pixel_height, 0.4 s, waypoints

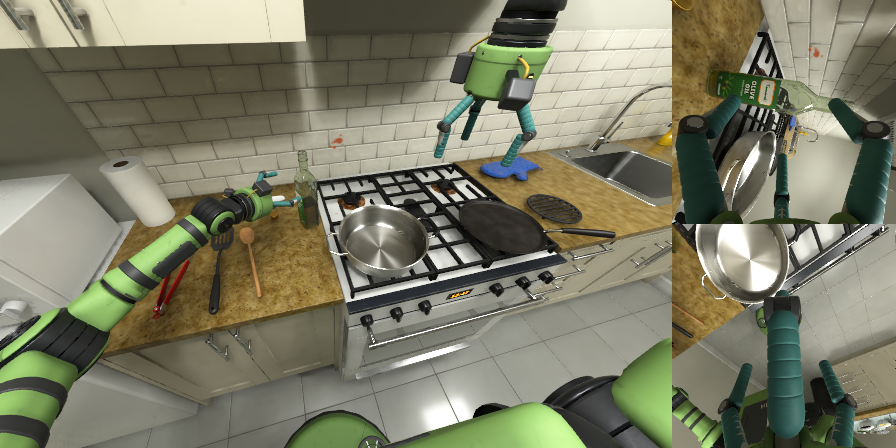R 225 177 360, 0 100 0, 97 0 24, 102. L -154 387 538, 43 34 84, -31 -82 49, 102. Camera 588, 0 69 72, 100 0 0

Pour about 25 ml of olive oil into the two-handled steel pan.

R467152411 L294195155500500500500
